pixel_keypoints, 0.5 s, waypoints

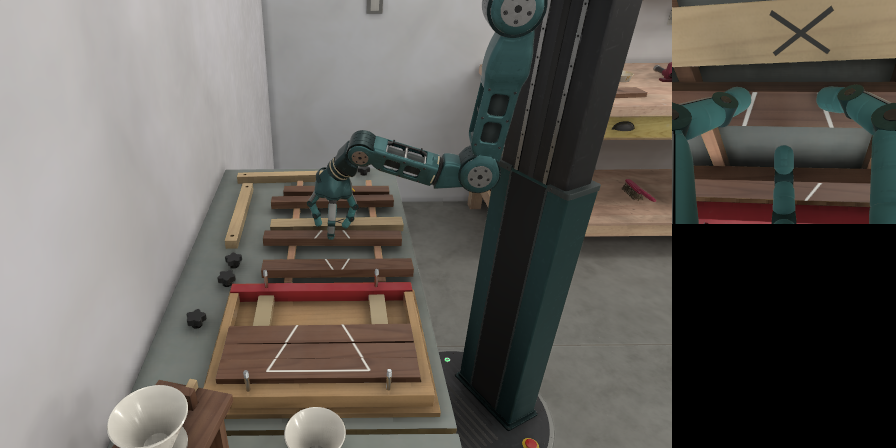R -11 5 1302, -5 86 51, 85 30 -43, 62, tips 0 -39 152, 34 20 153, -34 20 152. Base. Camera 739, -1 -86 -52

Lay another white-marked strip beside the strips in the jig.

R495450515484505514507517516t500500500i501500500m501500500 B500500500
